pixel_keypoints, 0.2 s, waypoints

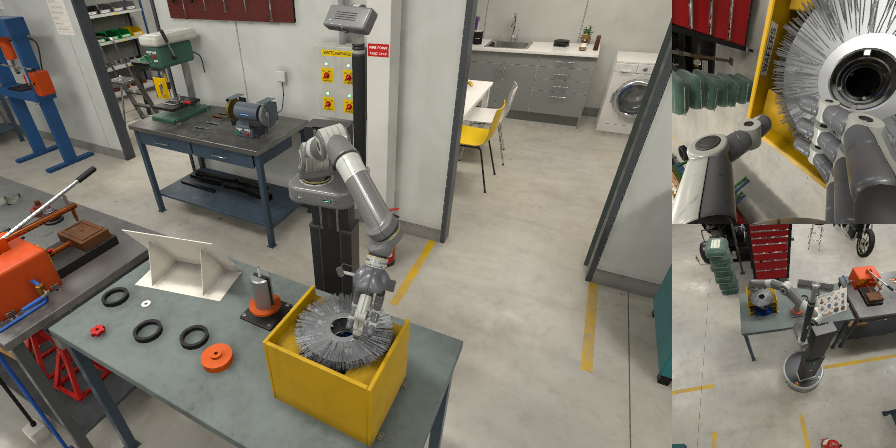R 64 285 1153, -24 97 4, 20 1 98, 31, tips 0 -28 176, 30 26 178, 0 26 178, -30 25 178. Base. Camera 1192, -4 -83 -55

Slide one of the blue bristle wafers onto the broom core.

R534586506522652501525646508t500500500i500500500m500500500r500500500 B500500500
